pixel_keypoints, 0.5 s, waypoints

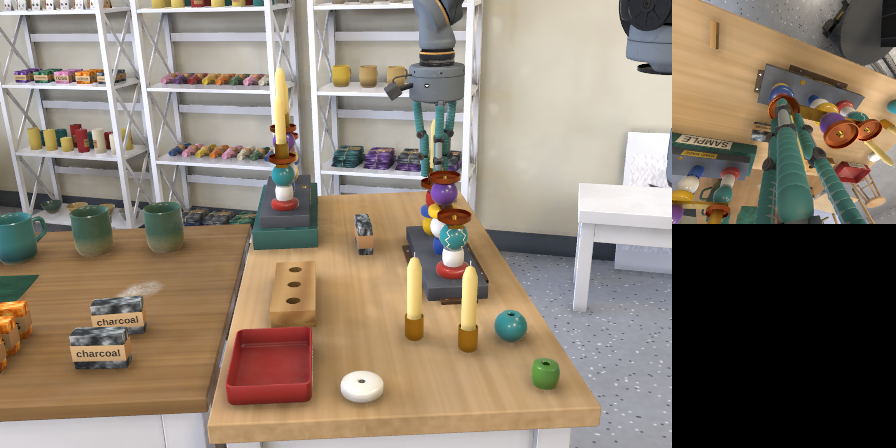R 190 -102 1305, 4 94 34, 88 13 -45, 26. Base. Camera 519, -3 -94 -35

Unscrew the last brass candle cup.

R599325500590421484605416516 B500500500
